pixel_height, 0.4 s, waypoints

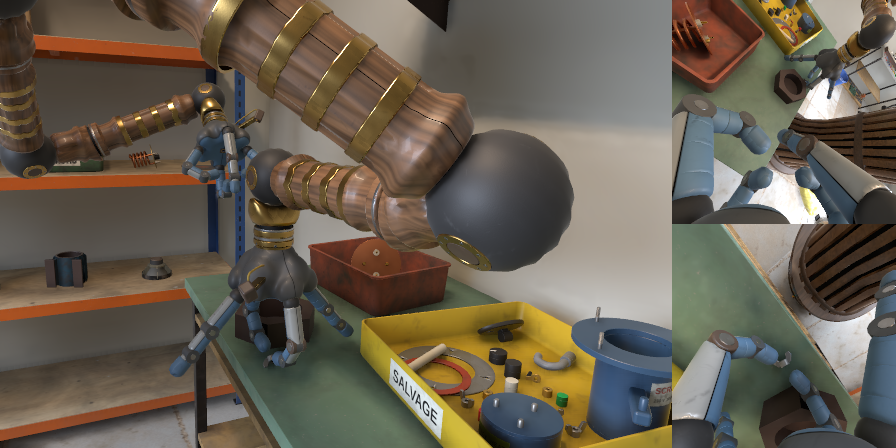R -86 386 757, -1 100 -1, -56 0 83, 30, tips 0 -25 163, 146 0 158, 0 25 163, -143 0 160. L -214 182 1138, 35 65 -68, 29 -76 -58, 14, tips 0 0 178, 34 0 132, 0 -34 132, -34 0 132. Base. Camera 401, 1 22 98, 100 -4 0

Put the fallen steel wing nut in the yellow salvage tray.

R271363001500500500499t500500500i500500500m500500500r496500496 L234186219500500500499t500499500i500500500m500500500r500500500
